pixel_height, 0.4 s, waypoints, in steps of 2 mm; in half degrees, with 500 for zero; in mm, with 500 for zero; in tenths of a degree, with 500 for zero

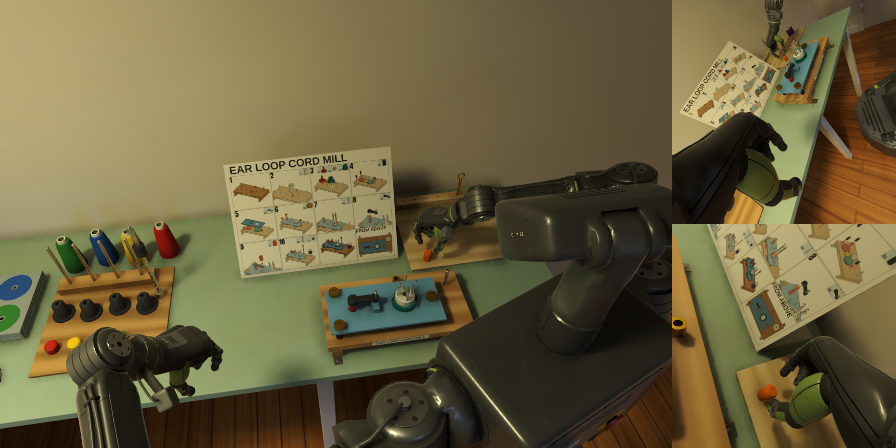R 212 947 856, 0 100 0, -74 0 67, 20, tips 15 22 124, 15 71 126, 7 44 74, -10 41 65, -22 39 60. L -253 774 404, 1 100 -1, -61 0 -79, 25, tips 15 -19 125, 15 -74 125, 7 -44 74, -10 -40 66, -21 -39 60. Base. Camera 1770, -2 71 70, 100 3 0

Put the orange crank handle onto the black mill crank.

R428249402500500500495t500505500i499494500m500500500r500500500l501500499 L201376498500500500499t500500500m500500500r500500499l499500500 B500500500
